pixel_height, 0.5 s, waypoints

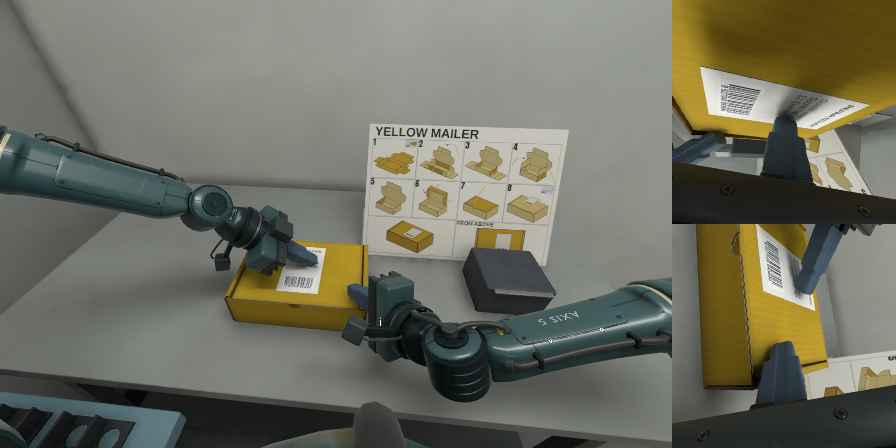R 34 394 301, -46 44 77, -2 -87 49, 0. L -51 389 372, 69 70 18, -9 -16 98, 0. Base. Head 7 39. Camera 479, 0 63 78, 100 0 0

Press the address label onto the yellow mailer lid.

R354294078497500500500 L284266087500499500501 B500500500
